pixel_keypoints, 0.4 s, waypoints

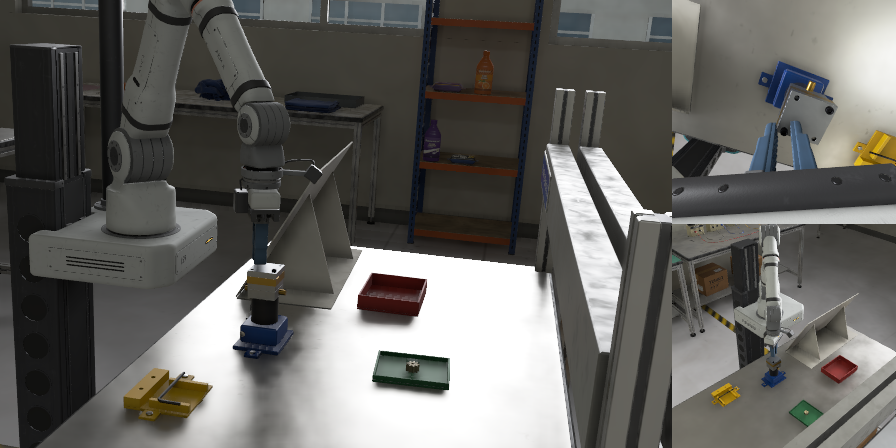R -130 53 1357, -5 97 25, 22 26 -94, 14. Base. Camera 1349, 5 -97 -25

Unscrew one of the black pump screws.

R425442500429542498417547501
